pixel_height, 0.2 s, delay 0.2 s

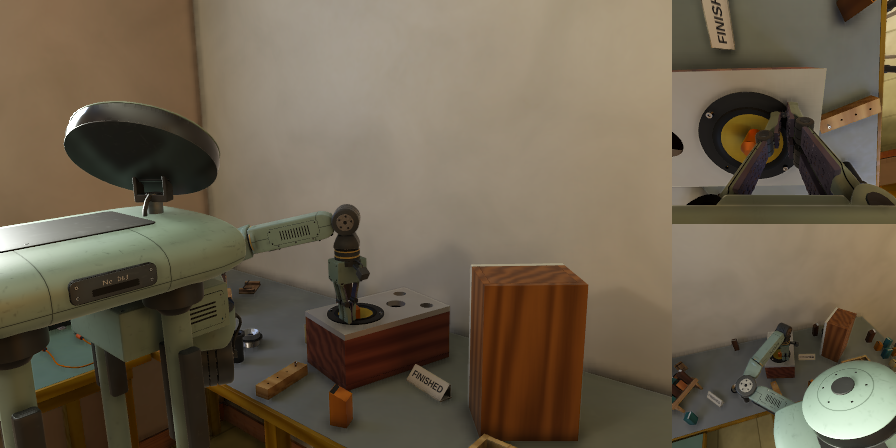R 17 527 1360, 0 100 0, -87 0 -50, 7. Base. Camera 701, -1 21 98, 100 3 0

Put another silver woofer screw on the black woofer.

R350314172500603500493 B500500500
